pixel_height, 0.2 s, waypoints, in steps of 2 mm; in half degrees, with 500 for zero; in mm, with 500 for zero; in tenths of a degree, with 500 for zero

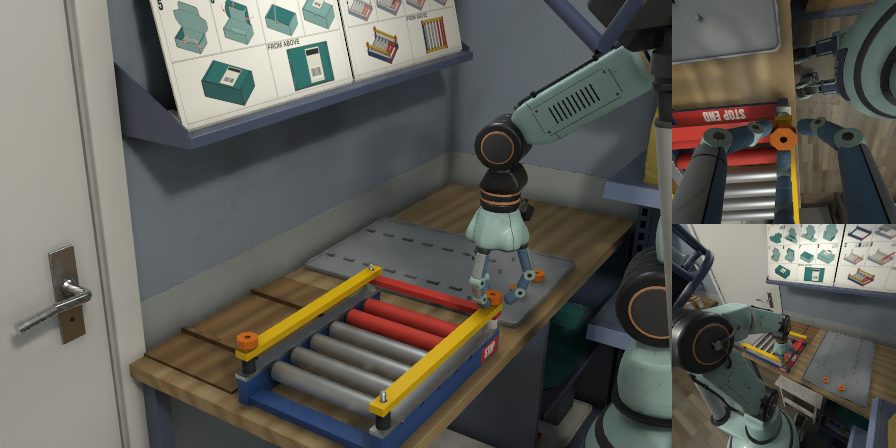R 246 568 1125, 0 100 0, 33 0 -94, 34, tips 0 -25 147, 22 12 147, -22 12 147. Base. Camera 1527, 0 37 93, 100 1 0

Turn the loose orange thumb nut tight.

R492293480500445500490t500505500i496498500m504497500 B500500500
